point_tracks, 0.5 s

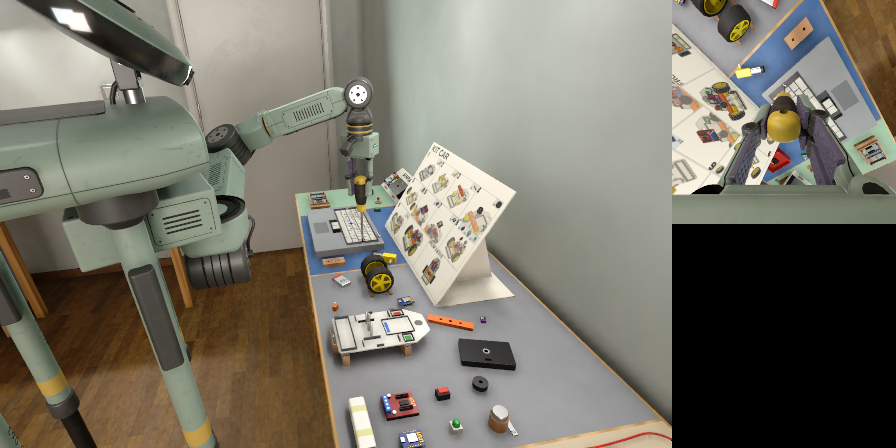R 68 -97 1015, 5 90 44, -85 -19 49, 31. Base. Camera 555, -5 -90 -44
0: (359.0, 143.2, 0.962)
1: (368.5, 188.6, 1.003)
2: (351.7, 185.8, 1.028)
base: (0.000, 0.000, 0.000)

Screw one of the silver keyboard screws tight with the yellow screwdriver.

0: (358.5, 144.0, 0.963)
1: (363.5, 190.2, 1.000)
2: (355.8, 185.5, 1.033)
